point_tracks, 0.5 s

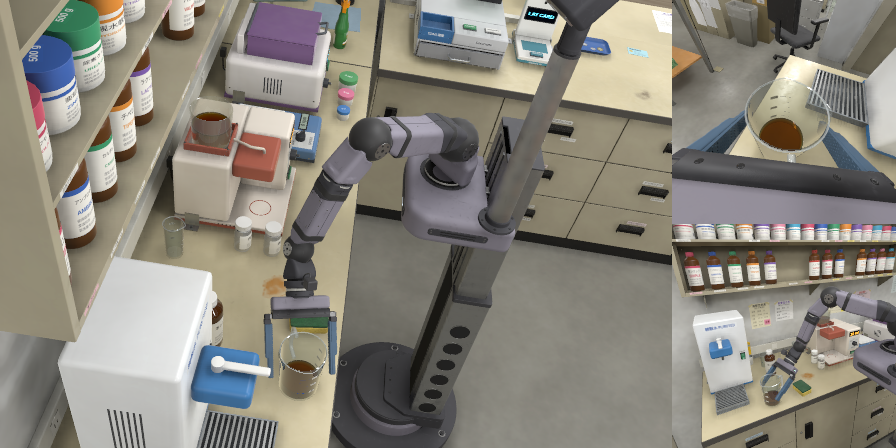R -77 329 1558, 3 100 -7, -98 1 -19, 128. Camera 2204, 13 -70 -70
0: (299.3, 315.7, 1.566)
1: (332.8, 367.7, 1.572)
2: (267.7, 371.3, 1.544)

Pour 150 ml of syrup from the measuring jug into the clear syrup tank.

0: (298.8, 296.5, 1.569)
1: (332.3, 348.5, 1.575)
2: (267.2, 351.7, 1.546)
